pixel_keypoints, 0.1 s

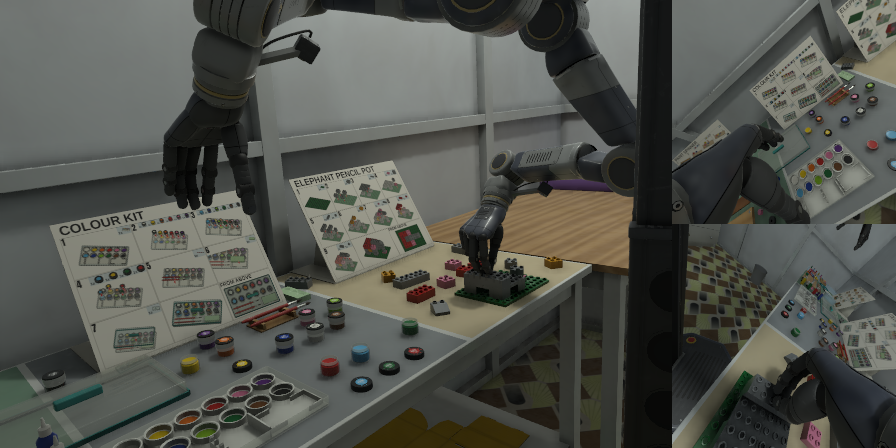R 328 97 1116, 5 98 18, -75 16 -64, 0, tips 15 36 125, 22 50 123, 6 51 123, -10 40 59, -21 40 54. L -139 -28 634, 9 97 21, 65 10 -75, 96, tips 15 12 123, 21 -106 124, 4 -106 125, -13 -107 122, -28 -104 102. Base. Camera 422, -9 -97 -21

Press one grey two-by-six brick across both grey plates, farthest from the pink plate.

R648491504652570504647573504t501507498i501504502m500502501r500501499l500500499 L374317504411469503367459503t500500500 B500500500
